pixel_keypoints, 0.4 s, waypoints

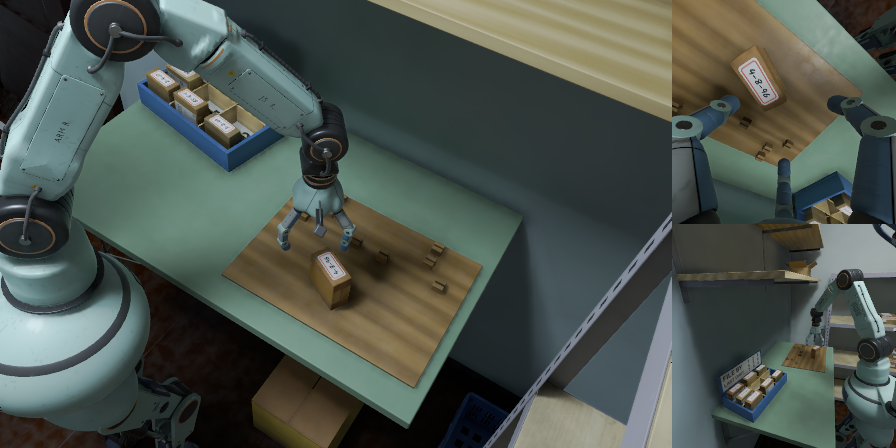R -40 13 1133, -8 62 78, -89 -40 23, 108, tips 0 -63 146, 54 31 147, -53 31 146. Base. Camera 1047, 8 -63 -78

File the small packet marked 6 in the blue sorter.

R506467484532553484470508487t500500500i500500500m500500500 B500500500
